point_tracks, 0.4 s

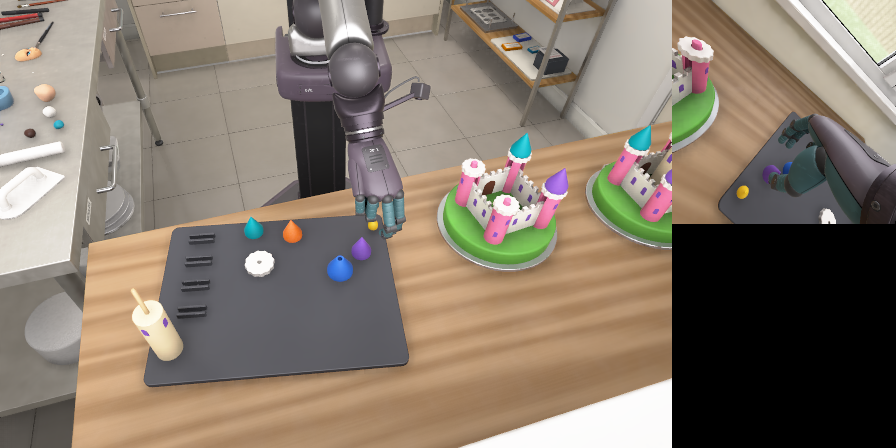R 77 -14 769, 1 65 76, 30 72 -62, 46, tips 15 16 124, 23 77 125, 6 78 125, -10 40 66, -21 39 60. Camera 678, -1 -65 -76
0: (386.3, 160.6, 0.678)
1: (373.7, 200.9, 0.790)
2: (388.2, 229.2, 0.749)
3: (0.015, 0.016, 0.124)
4: (0.023, 0.077, 0.125)
5: (0.006, 0.078, 0.125)
6: (-0.010, 0.040, 0.066)
7: (-0.021, 0.039, 0.060)

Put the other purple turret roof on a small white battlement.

0: (362.9, 174.8, 0.696)
1: (354.5, 212.7, 0.807)
2: (367.3, 240.8, 0.765)
3: (0.015, 0.015, 0.124)
5: (0.006, 0.078, 0.126)
6: (-0.010, 0.040, 0.065)
7: (-0.021, 0.039, 0.059)
